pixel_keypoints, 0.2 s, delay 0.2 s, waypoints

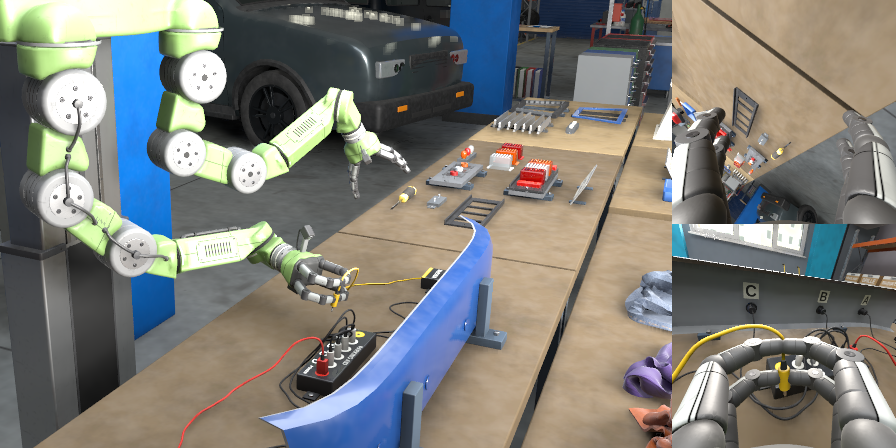R 10 134 1543, 70 38 -60, -67 6 -74, 0, tips 19 -6 130, 18 5 130, -18 10 129, -18 -11 129. L 116 -121 2096, 44 68 58, -88 45 14, 126, tips 18 74 147, 18 -74 147, -18 -74 147, -18 74 147. Base. Camera 705, 2 -95 -31

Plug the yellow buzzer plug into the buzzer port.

R475578496519608489509611488t500522480i500467466m500469472r500532472 L524381500 B500500500
